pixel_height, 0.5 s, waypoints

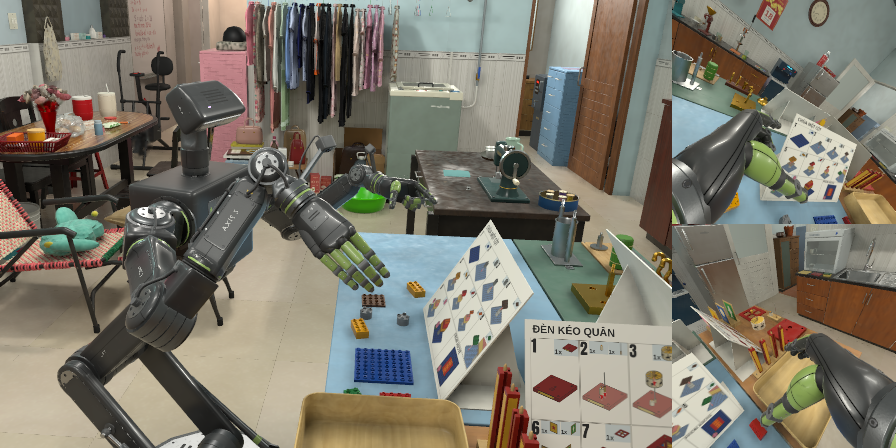R 61 385 912, 61 76 23, 36 -1 -93, 96, tips 15 -12 123, 21 106 124, 4 106 125, -13 107 122, -28 104 102. L 222 471 1524, 15 26 -95, -99 10 -13, 72, tips 15 12 123, 15 -105 124, 7 -44 74, -10 -40 67, -21 -39 59. Base. Camera 739, 1 33 94, 100 -3 0

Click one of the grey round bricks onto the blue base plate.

R366261353500500500500t500500500 L413203267500500500499t500500500i500500500m500500500r500500500l500500500 B483519467
